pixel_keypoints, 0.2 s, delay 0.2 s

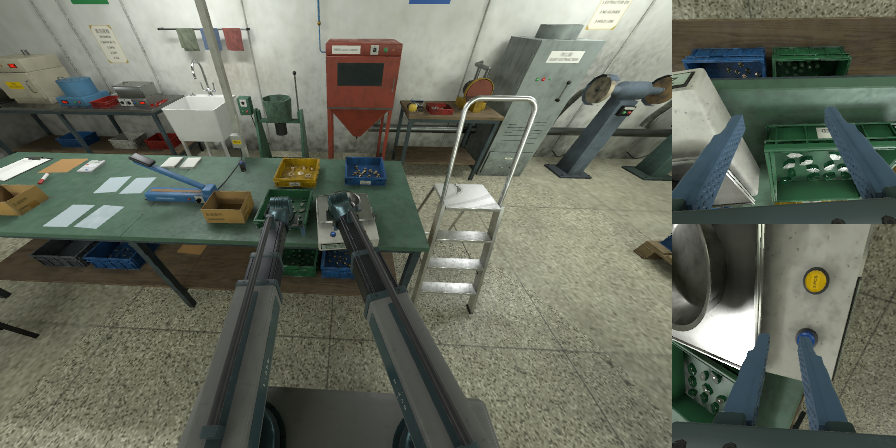R -2 2 987, -5 32 95, 9 94 -32, 28. L -185 41 961, -1 42 91, -100 2 -2, 80. Camera 797, 0 -73 -68

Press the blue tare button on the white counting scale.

R497487499496501493496506501 L451495500
